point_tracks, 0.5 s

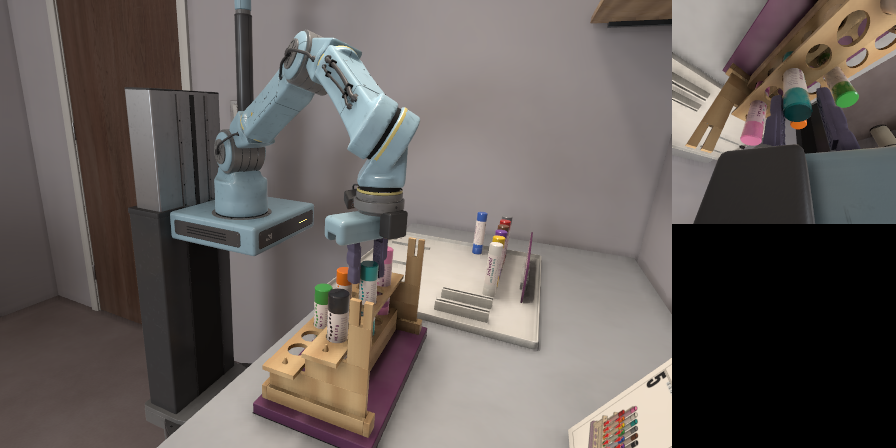R 57 65 584, -3 96 28, -83 14 -54, 33. Base. Camera 382, 4 -96 -28
0: (378.9, 186.9, 0.550)
1: (388.1, 264.4, 0.598)
2: (359.9, 271.5, 0.570)
base: (0.000, 0.000, 0.000)

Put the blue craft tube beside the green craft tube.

0: (383.8, 159.4, 0.562)
1: (393.7, 237.3, 0.611)
2: (363.5, 243.4, 0.581)
